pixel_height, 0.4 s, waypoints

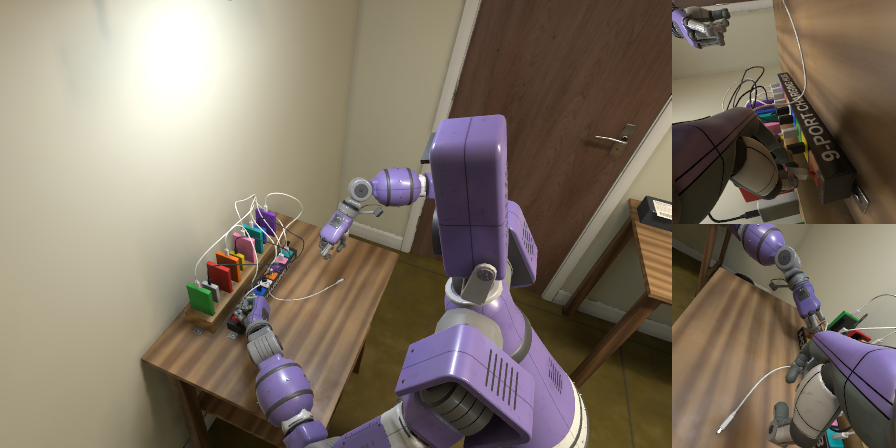R 67 930 903, -3 100 -2, -68 -4 -74, 15, tips 18 26 106, 17 69 108, 7 44 74, -10 40 66. L -191 980 716, -78 45 44, -45 10 -89, 0, tips 18 -37 124, 25 -52 126, 8 -50 123, -10 -43 55. Base. Camera 1049, 5 66 75, 100 -8 0

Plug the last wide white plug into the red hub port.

R332254119500500500501t500499500i500500500m500500500r500500500 L239311063498500498500t503463481i494519490m496512493r500500500 B500500500
